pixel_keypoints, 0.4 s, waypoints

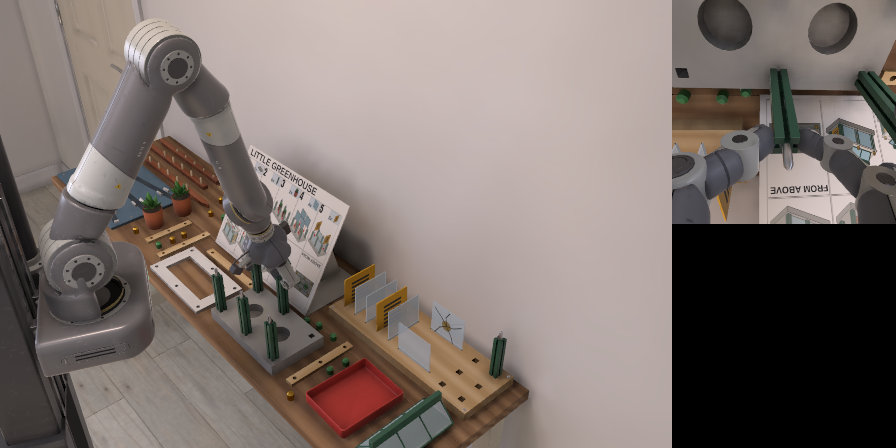R -129 128 1702, 19 62 76, -66 -49 57, 14, tips 0 -19 174, 30 95 176, 0 19 177, -30 95 176. Camera 2026, -2 -82 -57

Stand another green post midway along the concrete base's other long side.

R431520492449574490438559493t500496500i500501500m500504500r500501500
